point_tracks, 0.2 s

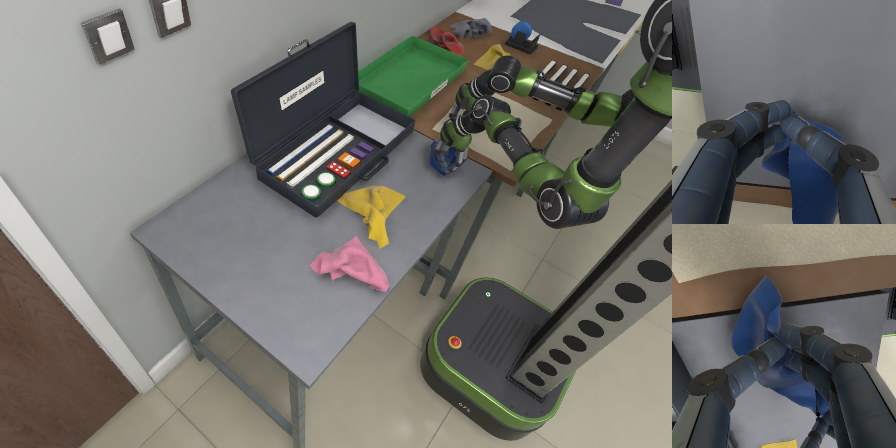R 396 -297 1396, -3 65 76, 75 52 -41, 0, tips 0 -7 145, 12 4 147, -12 4 148. L 334 -175 1326, -2 65 76, -79 -48 39, 0, tips 0 6 145, 12 -3 147, -12 -5 147. Base. Camera 1761, 5 -63 -77
0: (470.2, 96.1, 1.304)
1: (457.4, 127.7, 1.400)
2: (462.9, 130.4, 1.392)
3: (0.000, -0.007, 0.145)
4: (0.012, 0.004, 0.147)
5: (-0.012, 0.004, 0.148)
10: (455.6, 132.6, 1.235)
11: (443.4, 163.3, 1.330)
12: (449.3, 166.2, 1.322)
13: (0.000, 0.006, 0.145)
14: (0.012, -0.003, 0.147)
15: (-0.012, -0.005, 0.147)
base: (0.000, 0.000, 0.000)

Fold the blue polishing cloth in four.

0: (474.5, 92.8, 1.282)
1: (461.3, 125.1, 1.377)
2: (466.9, 127.8, 1.369)
3: (0.000, 0.004, 0.140)
4: (0.012, -0.006, 0.143)
5: (-0.012, -0.007, 0.143)
10: (455.7, 126.9, 1.204)
11: (443.2, 158.8, 1.299)
12: (449.3, 161.7, 1.291)
13: (0.000, -0.005, 0.140)
14: (0.012, 0.006, 0.143)
15: (-0.012, 0.004, 0.143)
